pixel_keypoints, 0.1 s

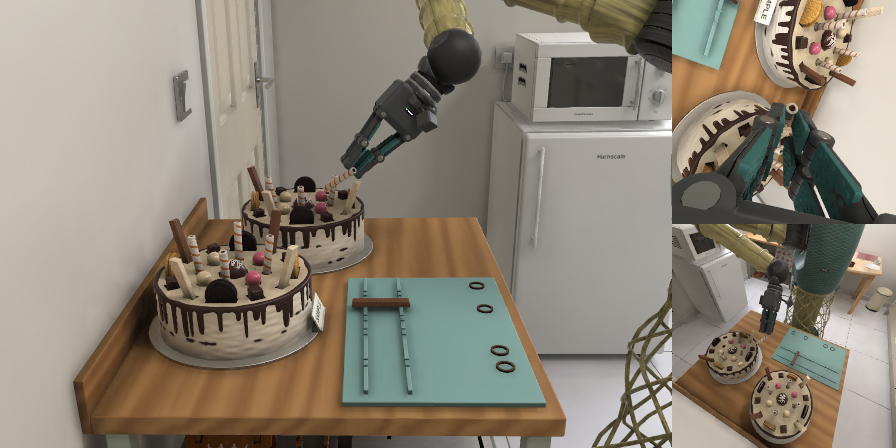R 33 -103 1138, -68 72 14, -72 -62 -30, 10. Base. Camera 512, -2 -94 -35

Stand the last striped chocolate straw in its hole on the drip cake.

R557312534515398528504383535 B500500500
